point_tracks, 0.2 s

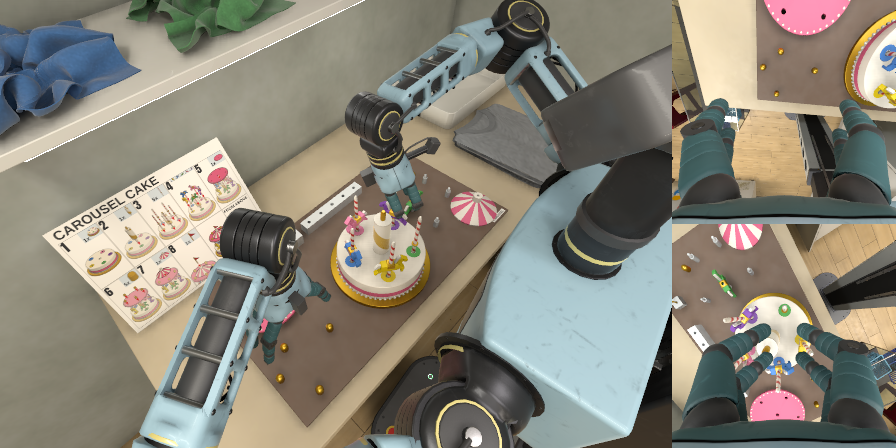R 133 -45 707, 34 51 79, 26 75 -61, 26, tips 18 -21 131, 19 21 131, -19 21 131, -19 -21 131. L -74 154 579, 6 61 79, 65 -62 44, 112, tips 19 66 131, 19 -66 131, -19 -66 131, -19 66 131. Base. Camera 1664, -6 -61 -79
0: (387.9, 161.2, 0.613)
1: (397.4, 192.4, 0.721)
2: (405.9, 208.7, 0.693)
3: (0.018, -0.021, 0.131)
4: (0.019, 0.021, 0.131)
5: (-0.019, 0.021, 0.131)
6: (-0.019, -0.021, 0.131)
10: (275.4, 281.6, 0.484)
11: (316.5, 288.7, 0.608)
12: (259.7, 348.3, 0.550)
13: (0.019, 0.066, 0.131)
14: (0.019, -0.066, 0.131)
15: (-0.019, -0.066, 0.131)
16: (-0.019, 0.066, 0.131)
base: (0.000, 0.000, 0.000)

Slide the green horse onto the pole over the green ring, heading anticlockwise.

0: (398.8, 145.1, 0.666)
1: (404.0, 174.8, 0.777)
2: (415.0, 188.4, 0.750)
10: (275.8, 280.9, 0.485)
11: (316.8, 288.2, 0.608)
12: (260.0, 347.7, 0.550)
